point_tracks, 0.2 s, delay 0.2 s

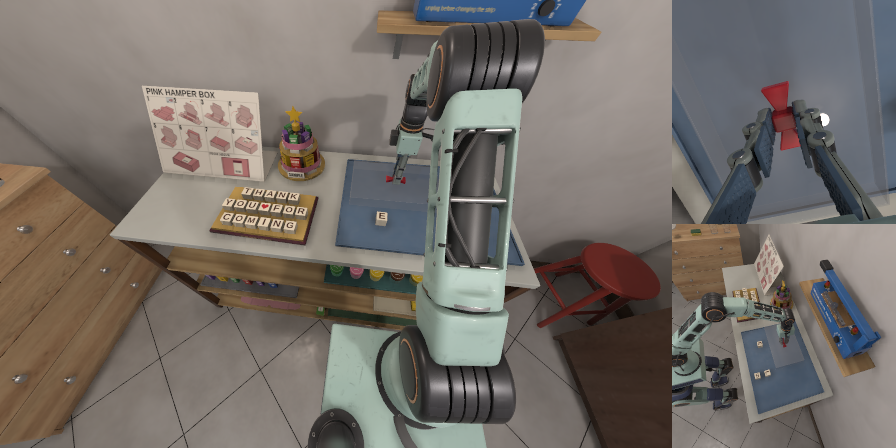R 214 -168 784, 0 59 81, -13 80 -58, 21. Base. Camera 1431, 0 -59 -81
0: (404.5, 145.3, 0.687)
1: (395.8, 171.2, 0.796)
2: (396.2, 179.1, 0.772)
base: (0.000, 0.000, 0.000)

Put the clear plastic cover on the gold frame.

0: (403.1, 134.8, 0.649)
1: (394.2, 164.5, 0.755)
2: (394.5, 170.7, 0.737)
